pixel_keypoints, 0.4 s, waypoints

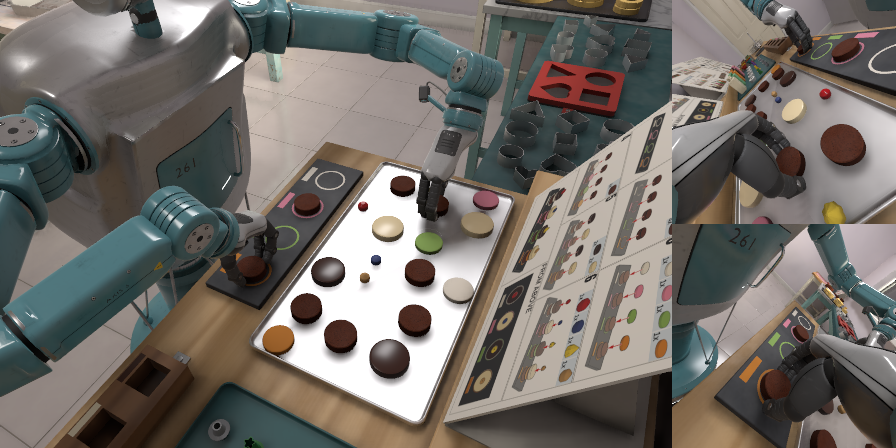R -134 66 768, 6 71 70, 47 -64 61, 42, tips 15 17 125, 22 74 125, 4 73 125. L 175 -40 863, 6 72 70, 47 -63 61, 46, tips 15 -16 125, 21 -77 125, 4 -77 125. Base. Camera 1403, -6 -71 -70

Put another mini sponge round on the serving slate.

R400477497401586491429535505t500493500i500509500m500511500 L602380498601452491592476505t500493499i500506499m500504499 B500500500
